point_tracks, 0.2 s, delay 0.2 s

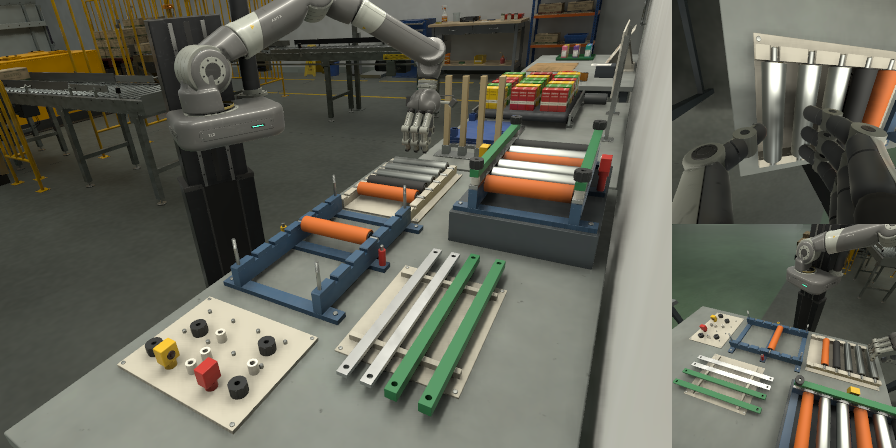R 277 -259 1435, -7 97 24, -53 17 -83, 46, tips 0 -36 175, 30 33 178, 0 33 178, -30 33 178. Base. Camera 538, -8 -89 -45
0: (423.9, 106.1, 1.406)
1: (423.4, 143.7, 1.462)
2: (415.9, 144.2, 1.408)
3: (0.000, -0.036, 0.175)
4: (0.030, 0.033, 0.178)
5: (0.000, 0.033, 0.178)
6: (-0.030, 0.033, 0.178)
base: (0.000, 0.000, 0.000)

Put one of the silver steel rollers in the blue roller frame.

0: (424.1, 106.7, 1.408)
1: (423.8, 144.1, 1.465)
2: (416.2, 144.8, 1.411)
